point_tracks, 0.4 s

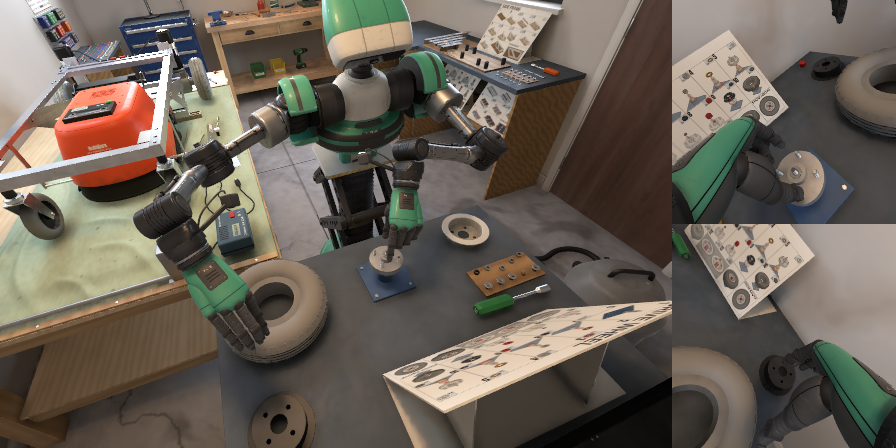R -166 164 572, 7 72 69, 73 43 -53, 96, tips 15 -10 124, 21 99 126, 4 104 126, -12 104 122, -28 102 103. L 124 47 749, -15 75 65, -1 -65 76, 39, tips 14 -12 127, 14 -86 128, 6 -44 74, -10 -40 66, -22 -39 60. Base. Camera 690, -7 -72 -69
0: (222.8, 272.9, 0.489)
1: (226.4, 295.6, 0.602)
2: (263.1, 333.0, 0.541)
3: (0.015, -0.010, 0.124)
4: (0.021, 0.099, 0.126)
5: (0.004, 0.104, 0.126)
6: (-0.012, 0.104, 0.122)
7: (-0.028, 0.102, 0.103)
10: (401.2, 202.9, 0.671)
11: (385.3, 234.3, 0.771)
12: (388.6, 251.5, 0.726)
13: (0.014, -0.012, 0.127)
14: (0.014, -0.086, 0.128)
15: (0.006, -0.044, 0.074)
16: (-0.010, -0.040, 0.066)
17: (-0.022, -0.039, 0.060)
base: (0.000, 0.000, 0.000)

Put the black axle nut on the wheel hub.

0: (222.9, 272.9, 0.489)
1: (226.4, 295.6, 0.602)
2: (263.1, 333.0, 0.541)
3: (0.015, -0.010, 0.123)
4: (0.021, 0.103, 0.125)
10: (401.2, 202.9, 0.671)
11: (384.5, 229.8, 0.783)
12: (389.6, 256.8, 0.714)
13: (0.015, 0.012, 0.124)
14: (0.015, -0.106, 0.124)
17: (-0.021, -0.039, 0.060)
